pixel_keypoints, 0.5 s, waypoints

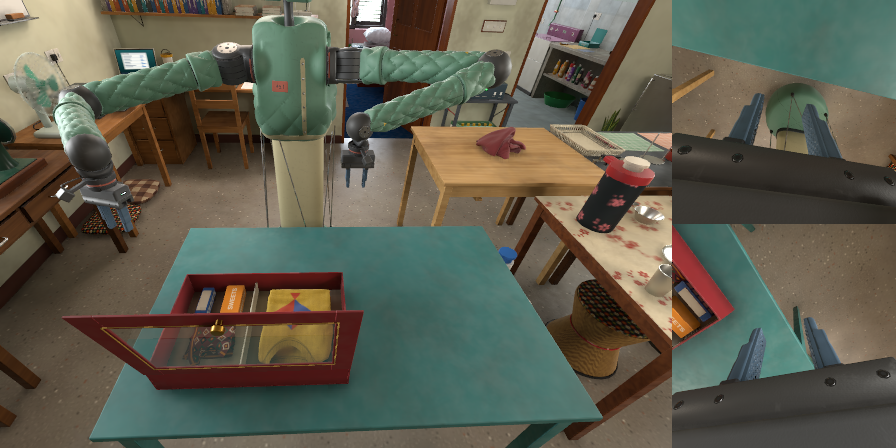R -596 3 872, -2 83 55, -97 -16 20, 45. L 70 -145 1130, -3 78 63, -100 1 -6, 45. Base. Camera 813, 3 -78 -63

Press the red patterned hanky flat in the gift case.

R268444499294504499275498499 L521393499510439499527439499 B544500499
